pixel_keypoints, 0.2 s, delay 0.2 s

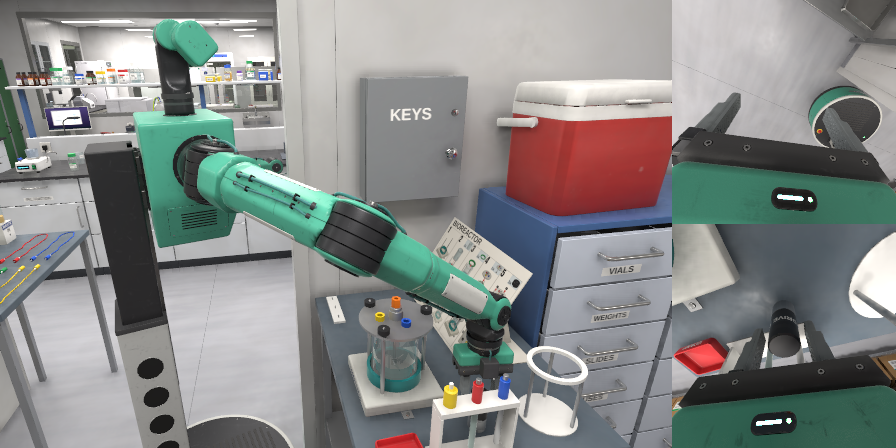R 305 370 891, 2 97 25, 100 -3 5, 52. L -272 -62 1925, 2 94 35, 44 30 -84, 110. Base. Camera 736, -2 -94 -35

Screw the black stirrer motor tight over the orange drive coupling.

R645684500634759501648757499 L438441500
